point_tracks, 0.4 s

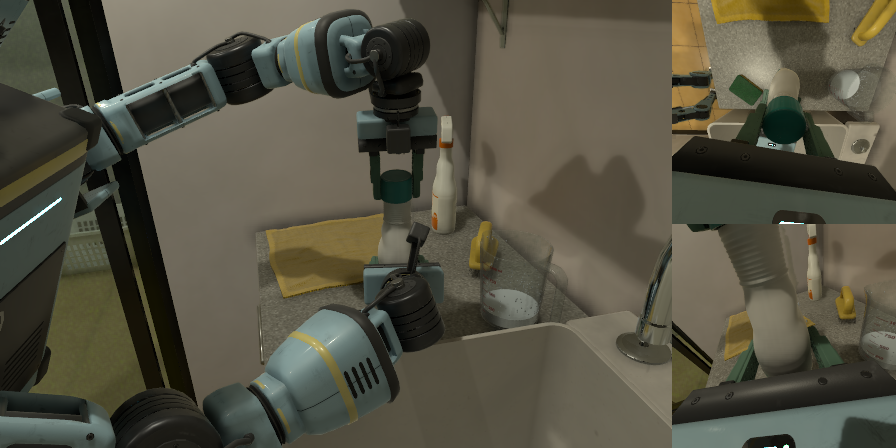R 101 64 805, 5 -22 97, 100 -3 -6, 64. L 93 -53 759, 7 86 51, 100 -5 -4, 48. Camera 555, -6 -90 -42
0: (403.0, 287.9, 0.688)
1: (371.3, 263.0, 0.807)
2: (422.6, 261.6, 0.802)
10: (394.9, 112.7, 0.698)
11: (417.6, 187.1, 0.757)
12: (373.1, 189.6, 0.760)

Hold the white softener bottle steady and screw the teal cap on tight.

0: (403.1, 287.6, 0.688)
1: (372.8, 262.9, 0.807)
2: (421.3, 261.5, 0.802)
10: (394.6, 113.7, 0.710)
11: (416.6, 190.0, 0.759)
12: (374.6, 192.2, 0.762)
